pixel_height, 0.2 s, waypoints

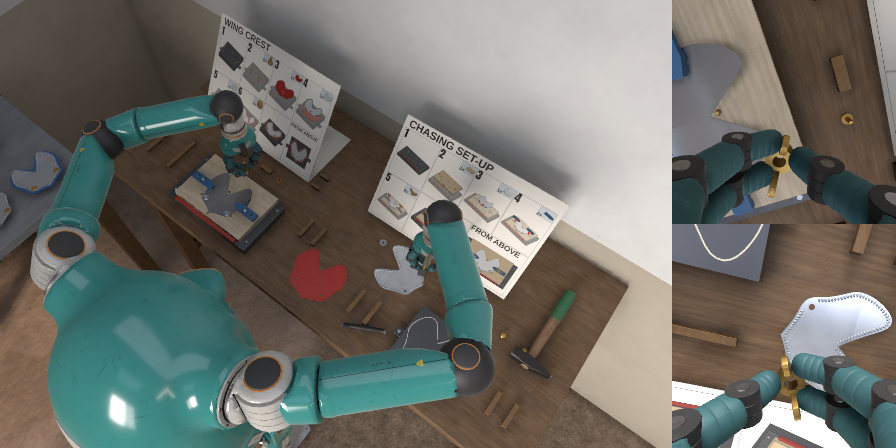R 192 1143 491, 1 100 0, -92 1 38, 7, tips 0 -11 145, 12 13 146, -12 14 146. L -256 1142 775, 1 100 0, 87 -1 49, 6, tips 0 12 145, 12 -9 146, -12 -13 146. Base. Camera 1266, -2 88 47, 100 2 0

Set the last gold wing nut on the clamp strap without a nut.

R427265123500500500493t500511495i500492497m500491497 L245166124500500500494t500489495i500505498m500512494 B489525534
